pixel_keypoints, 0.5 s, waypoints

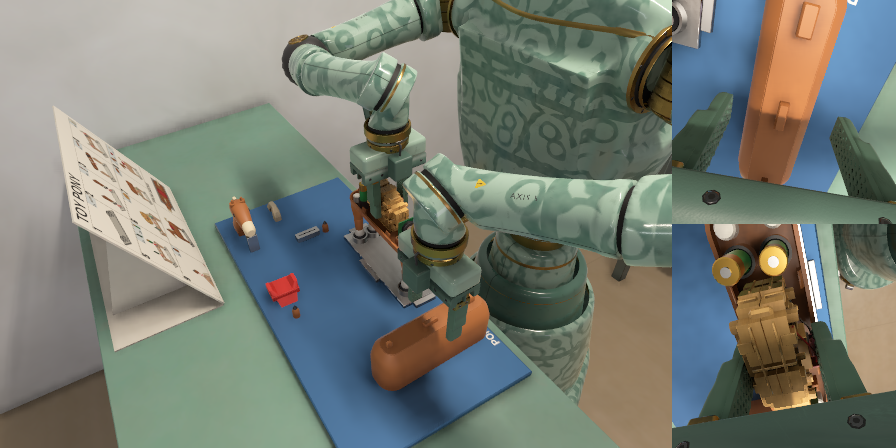R 89 -33 819, 9 76 64, 88 -36 30, 41. L 139 124 696, 8 76 65, 51 53 -68, 74. Base. Camera 657, -8 -76 -64

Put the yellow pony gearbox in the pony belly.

R550377501539478502565462499 L596584560614699556574635551
